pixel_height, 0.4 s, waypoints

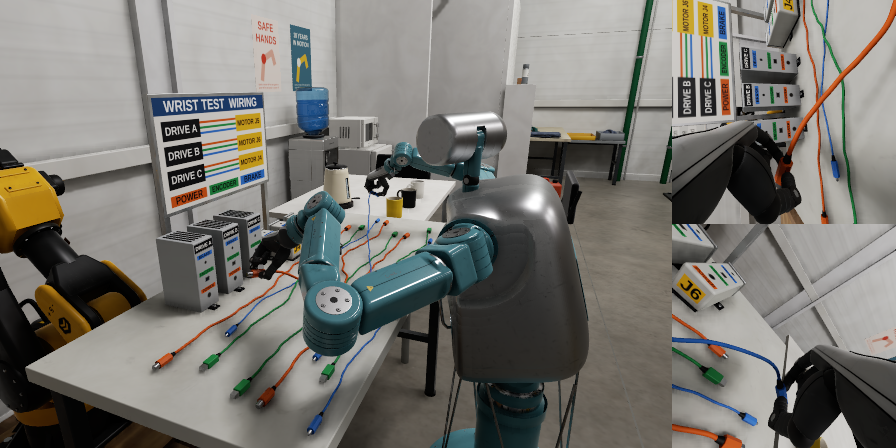R 155 402 1652, 4 96 27, -79 -13 59, 3, tips 17 34 107, 19 58 109, 6 45 63. L -189 397 878, -55 72 -41, 59 -1 -81, 5, tips 18 -33 106, 19 -60 108, 6 -46 62. Base. Camera 530, 0 30 95, 100 2 0

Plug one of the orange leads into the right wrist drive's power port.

R363197144484507516498t502509495i501490494m500500500 L264265132500523499495t500493497i501509495m500500500 B500500500
